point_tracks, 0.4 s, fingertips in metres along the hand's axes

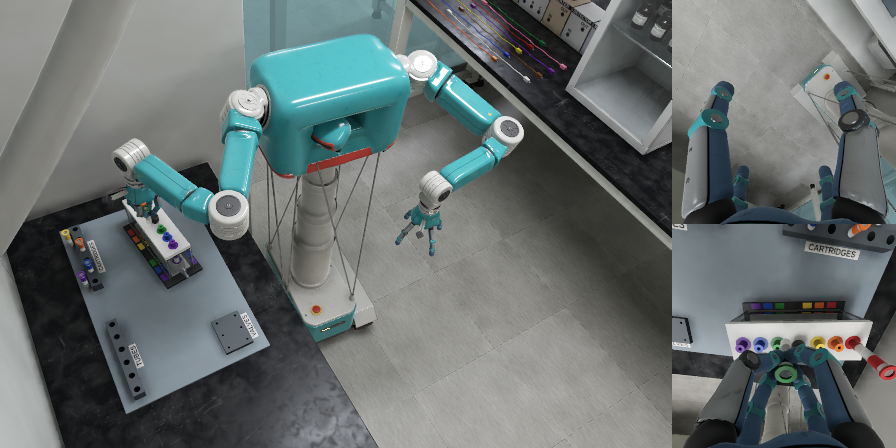R -519 -34 1552, -9 61 78, 11 -78 62, 7, tips 0 -8 123, 11 0 122, 0 12 123, -10 0 123. L 249 31 1696, -9 61 79, -90 30 -33, 126, tips 0 73 123, 73 0 123, 0 -73 123, -73 0 123. Base. Camera 1483, 9 -61 -79
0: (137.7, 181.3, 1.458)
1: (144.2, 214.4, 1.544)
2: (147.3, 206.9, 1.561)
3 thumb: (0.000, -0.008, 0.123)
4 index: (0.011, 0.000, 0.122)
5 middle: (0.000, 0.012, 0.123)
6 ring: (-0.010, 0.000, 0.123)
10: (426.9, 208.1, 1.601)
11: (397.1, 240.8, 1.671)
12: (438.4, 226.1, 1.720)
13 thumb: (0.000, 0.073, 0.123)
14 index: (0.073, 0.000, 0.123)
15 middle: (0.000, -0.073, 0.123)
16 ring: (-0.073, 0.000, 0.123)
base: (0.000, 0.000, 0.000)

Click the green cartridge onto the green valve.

0: (148.0, 180.5, 1.463)
1: (154.4, 212.4, 1.551)
2: (156.6, 206.9, 1.563)
3 thumb: (0.000, 0.014, 0.108)
4 index: (-0.017, 0.000, 0.100)
5 middle: (0.000, -0.019, 0.100)
6 ring: (0.020, 0.000, 0.099)
10: (426.9, 208.1, 1.601)
11: (397.1, 240.7, 1.671)
12: (438.4, 226.0, 1.720)
